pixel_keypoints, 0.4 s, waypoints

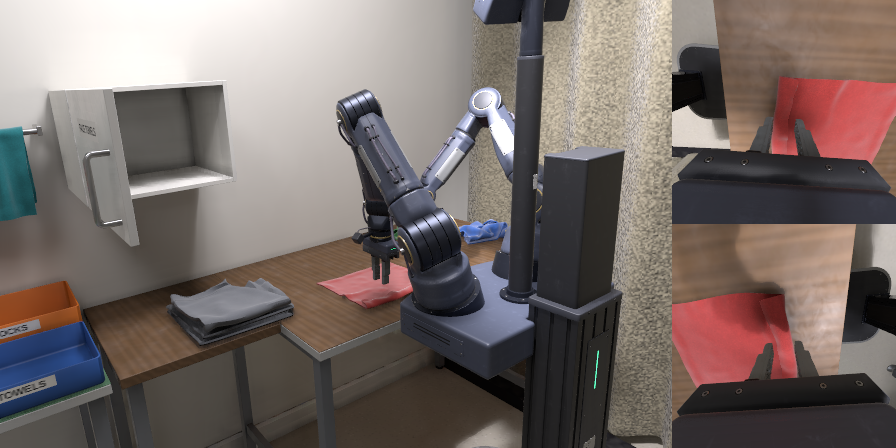R 261 125 1590, 4 95 31, 57 23 -79, 30. L 131 157 1504, 3 95 31, -57 -24 79, 31. Base. Camera 665, -6 -96 -28

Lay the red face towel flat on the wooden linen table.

R589528503581576505591584511 L549547502543596504552605510 B500500500
